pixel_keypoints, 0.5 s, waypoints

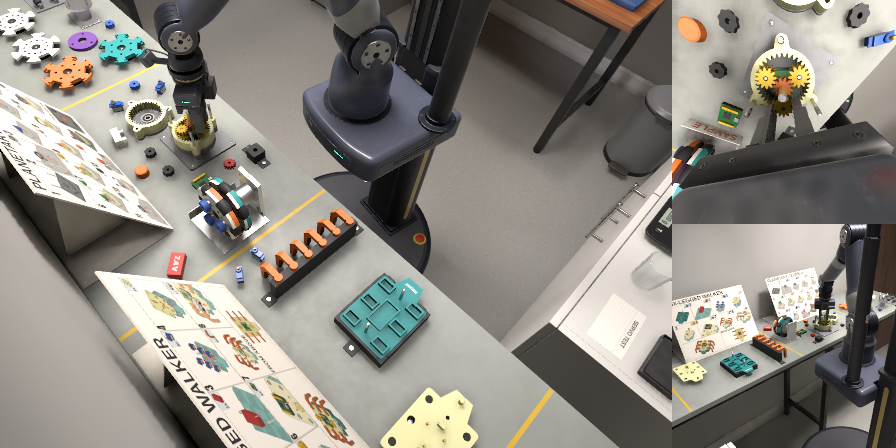R -292 -222 984, -6 53 84, 1 -84 54, 25. Base. Camera 1669, 6 -54 -84

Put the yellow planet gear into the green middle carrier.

R354281503365352510366343496 B500500500
